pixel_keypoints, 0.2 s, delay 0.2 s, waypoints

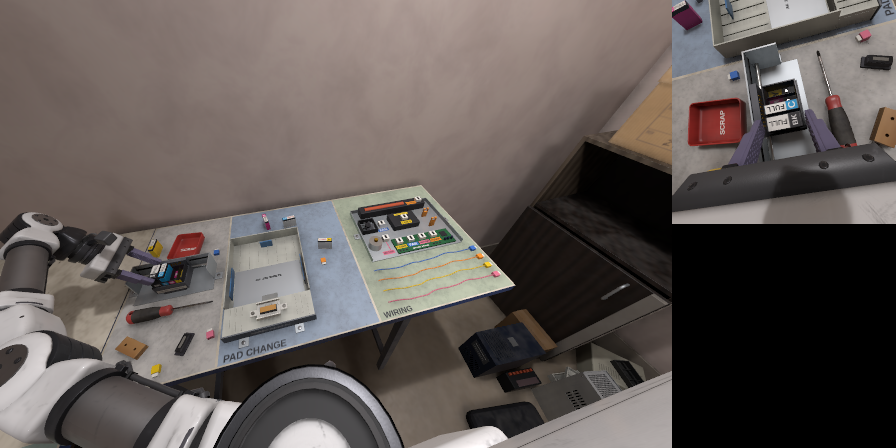R -508 129 616, 53 50 68, 26 67 -70, 57. Base. Camera 604, 0 -72 -70

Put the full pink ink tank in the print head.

R255527467316541473307575470 B500499500
